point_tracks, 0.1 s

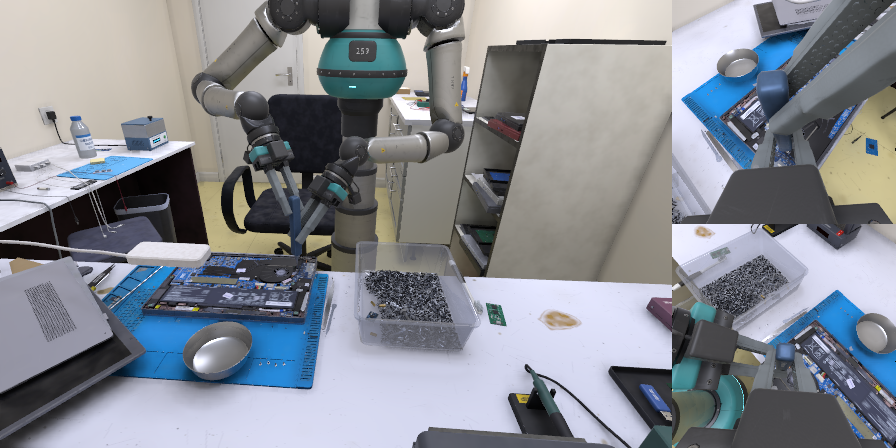R -91 -35 711, 38 92 -2, -76 30 -58, 19. L -85 25 740, -55 83 -11, -65 -35 67, 19. Camera 472, 1 -89 -46
0: (270.4, 154.2, 0.714)
1: (299.4, 204.1, 0.722)
2: (284.0, 209.1, 0.700)
10: (326.9, 189.8, 0.753)
11: (291.4, 231.1, 0.753)
12: (301.7, 237.8, 0.727)

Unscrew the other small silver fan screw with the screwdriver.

0: (270.7, 156.3, 0.716)
1: (295.8, 207.4, 0.721)
2: (287.5, 210.1, 0.709)
10: (326.5, 191.3, 0.755)
11: (293.8, 234.3, 0.750)
12: (299.0, 237.8, 0.737)
